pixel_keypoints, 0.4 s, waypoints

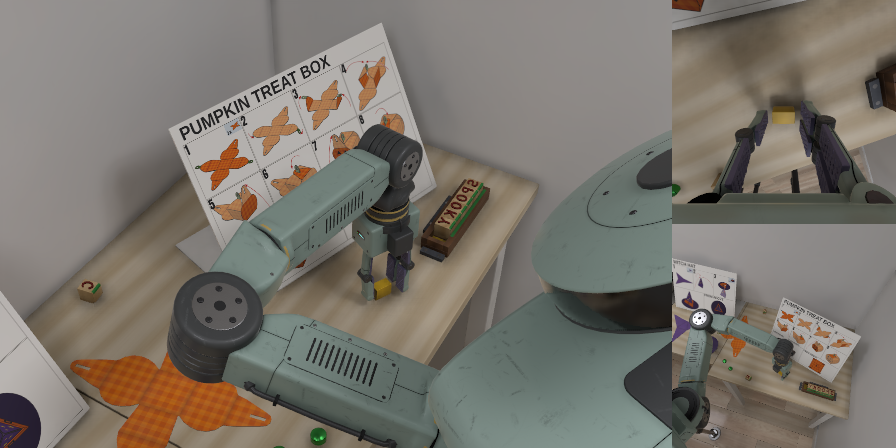R 71 88 1338, 0 73 69, 84 -37 39, 42. Base. Camera 1021, 0 -72 -69

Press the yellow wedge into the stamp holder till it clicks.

R548499500535591503556576497 B500500500
